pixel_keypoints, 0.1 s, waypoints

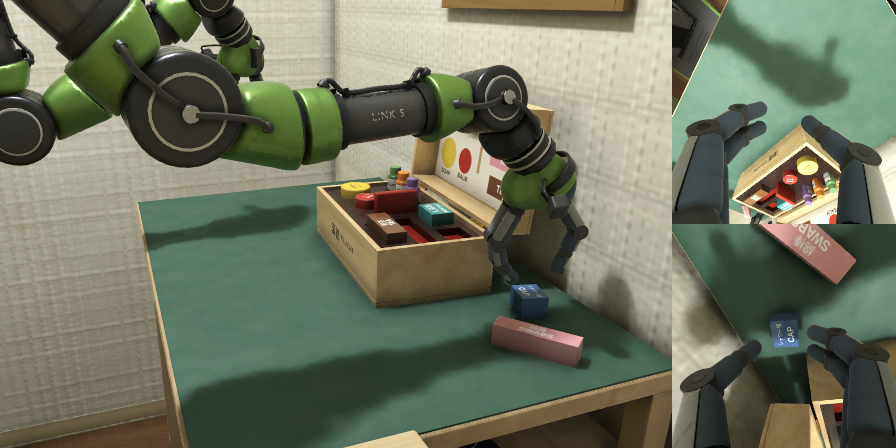R 257 53 805, 8 91 42, -99 11 -5, 48, tips 0 -33 145, 12 33 146, -12 32 147. L -158 -169 1071, 0 94 34, 58 -28 77, 36, tips 0 27 145, 12 -26 146, -12 -26 146. Base. Camera 397, 0 -94 -34

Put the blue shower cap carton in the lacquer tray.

R698446513720567512666577512t500500500i500501500m500500500 L404247500418350498398357502t500500500i500500500m500500500 B500500500
